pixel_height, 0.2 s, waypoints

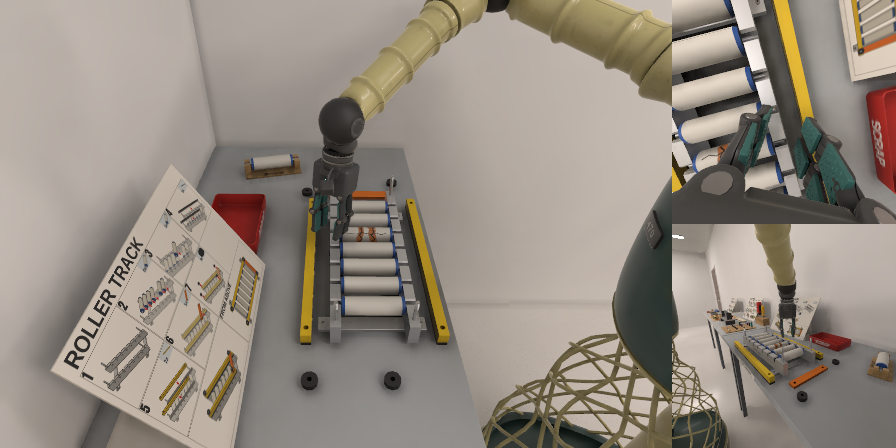R -2 570 697, -8 99 -12, -86 -1 51, 41. Base. Camera 665, 1 63 77, 100 -2 0

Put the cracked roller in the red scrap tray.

R345219100504540496500 B500500500
